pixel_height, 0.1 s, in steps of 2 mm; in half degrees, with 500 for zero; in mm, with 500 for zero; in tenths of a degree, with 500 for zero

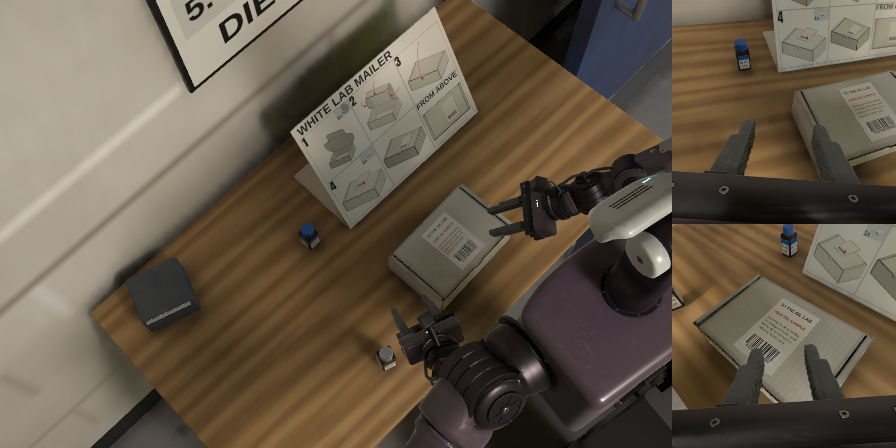R 195 1543 652, -81 58 0, 0 0 100, 38. L 16 1507 461, -34 56 75, 91 0 41, 53. Base. Camera 2488, -8 92 39, 100 9 0

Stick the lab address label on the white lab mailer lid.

R512206479500524502533 L410307490500500500536 B500500500
